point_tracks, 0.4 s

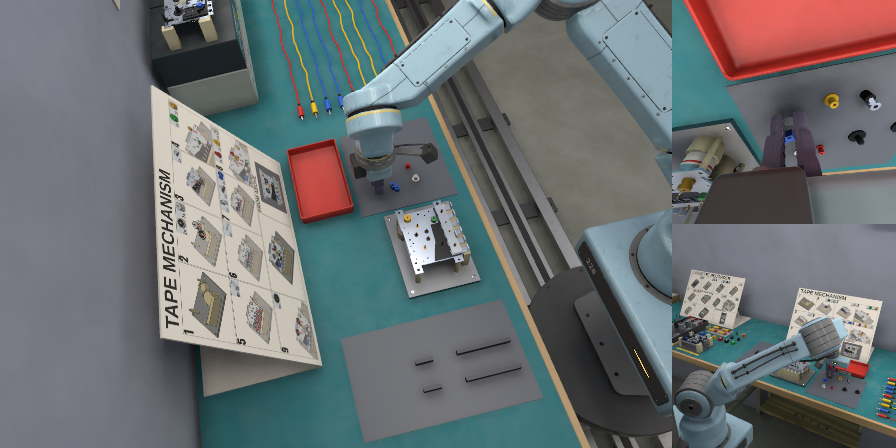R 78 -71 934, 11 51 85, -23 -82 52, 10. Camera 791, -12 -51 -85
0: (373.9, 143.6, 0.831)
1: (379.1, 191.3, 0.926)
2: (374.7, 178.7, 0.941)

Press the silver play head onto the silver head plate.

0: (377.4, 137.3, 0.806)
1: (382.2, 186.4, 0.902)
2: (378.1, 174.8, 0.916)
